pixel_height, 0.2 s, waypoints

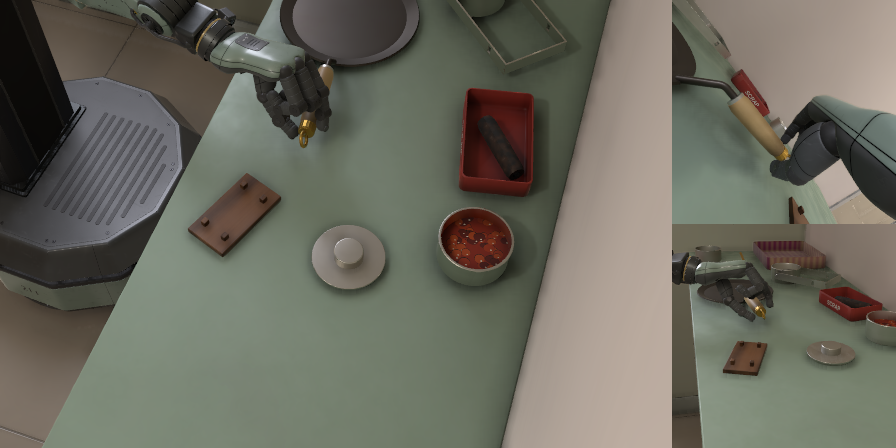R -42 1069 839, 39 75 -53, 81 -56 -19, 20, tips 19 29 148, 20 83 150, 8 53 89, -13 49 80. Camera 1122, 0 85 53, 100 0 0

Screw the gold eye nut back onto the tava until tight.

R304124050496500482499t500500500i500500500m500500500r500500500
